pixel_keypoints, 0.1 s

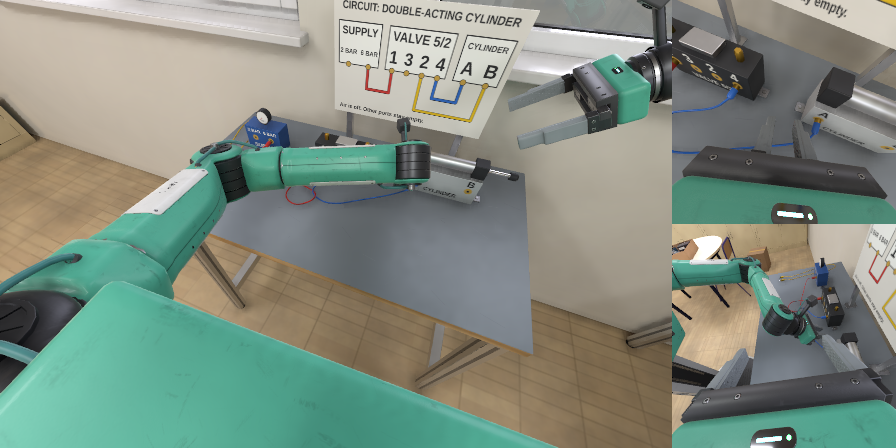R 294 -165 418, -80 18 58, 29 -73 62, 110. L 167 -139 718, 10 -10 99, 99 11 -9, 26. Base. Camera 570, 0 -62 -79

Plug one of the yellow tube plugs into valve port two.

R792289501 L550407491545415499529417488 B500500500
